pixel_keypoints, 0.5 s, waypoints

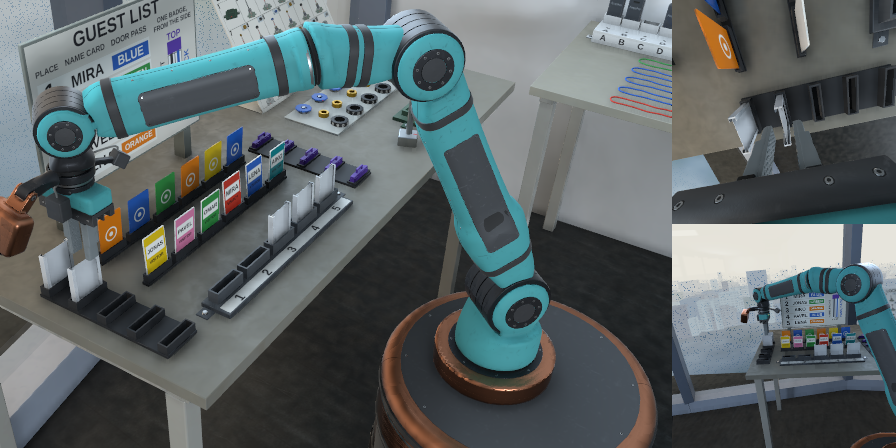R -403 38 1276, -5 82 57, 87 32 -38, 24. Camera 1666, 6 -82 -57

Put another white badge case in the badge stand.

R239465514239551513259566513
